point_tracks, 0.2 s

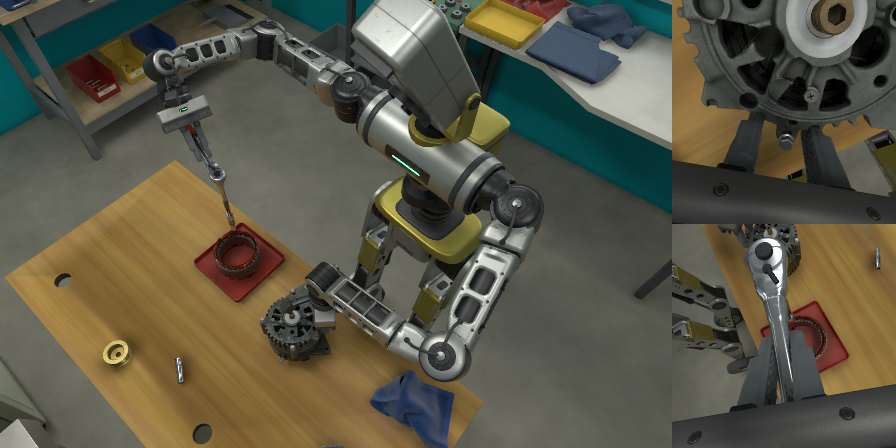R -307 -161 1091, 35 88 31, -84 44 -31, 13. L -27 238 1159, 0 58 82, -6 -81 58, 32. Base. Camera 1176, 0 -58 -82
0: (178.5, 103.6, 1.054)
1: (208.7, 150.6, 1.096)
2: (195.5, 156.3, 1.086)
10: (323.2, 298.1, 1.061)
11: (323.7, 310.3, 1.174)
12: (324.6, 330.1, 1.144)
base: (0.000, 0.000, 0.000)

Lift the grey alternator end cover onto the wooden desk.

0: (178.4, 103.0, 1.053)
1: (206.1, 151.2, 1.093)
2: (198.1, 154.7, 1.087)
10: (323.3, 297.9, 1.060)
11: (324.1, 316.0, 1.164)
12: (324.5, 323.7, 1.153)
